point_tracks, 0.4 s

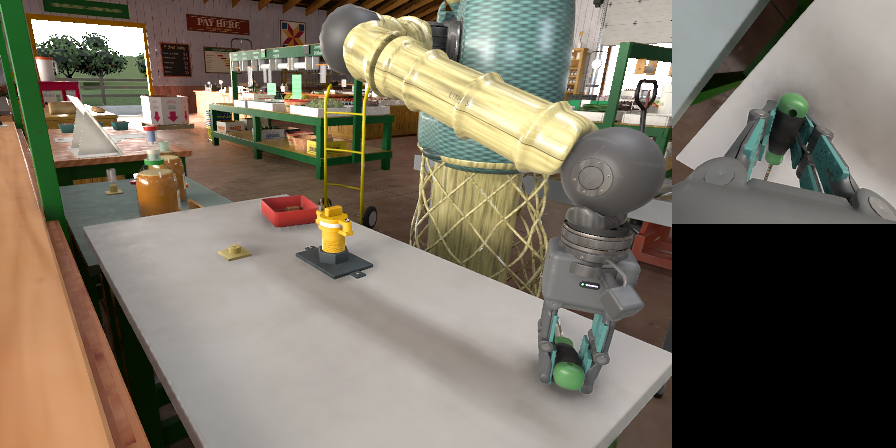R 273 164 500, 0 94 35, -92 -14 37, 28. Camera 331, 2 -95 -32
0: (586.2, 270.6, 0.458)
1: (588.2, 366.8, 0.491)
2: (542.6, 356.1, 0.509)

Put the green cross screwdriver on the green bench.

0: (586.1, 270.0, 0.458)
1: (597.4, 368.2, 0.488)
2: (534.0, 353.4, 0.513)
